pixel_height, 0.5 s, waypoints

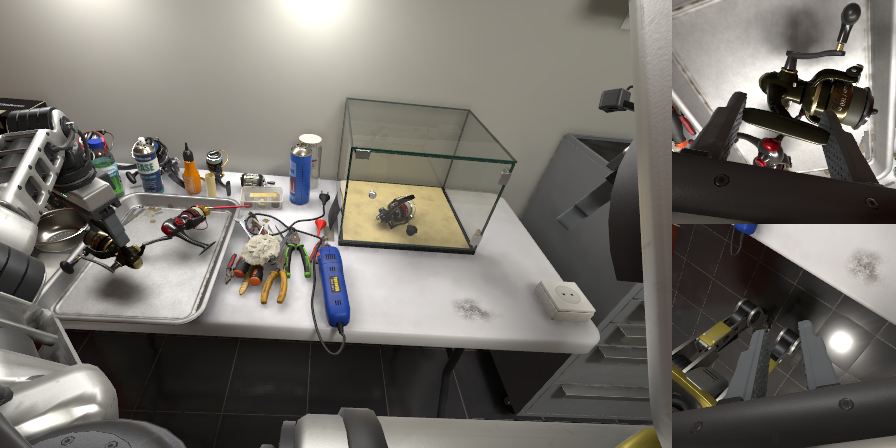R 348 246 379, -43 90 4, 68 29 67, 26. L -381 442 501, 9 99 13, -87 2 49, 63. Camera 579, 6 61 79, 100 -10 0

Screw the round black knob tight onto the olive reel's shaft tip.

R571217333 L105249104522500490490
